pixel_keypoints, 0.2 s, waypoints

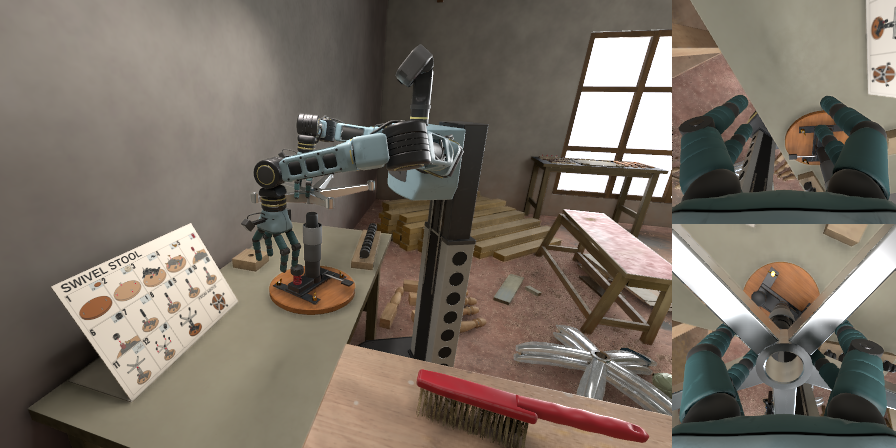R -114 -115 1144, -11 93 35, -2 -35 94, 101, tips 16 -58 133, 19 59 133, -19 35 131, -19 -35 131. L -151 88 838, -2 94 33, -77 -23 59, 75, tips 19 46 131, 19 -45 131, -19 -46 132, -19 45 131. Base. Camera 670, 2 -94 -34

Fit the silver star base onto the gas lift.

R470399494466457500468446488t505531502i495450498m496451479r496549478 L438482501427542503454559498t500500500i500499500m500499500r500500500 B500500500
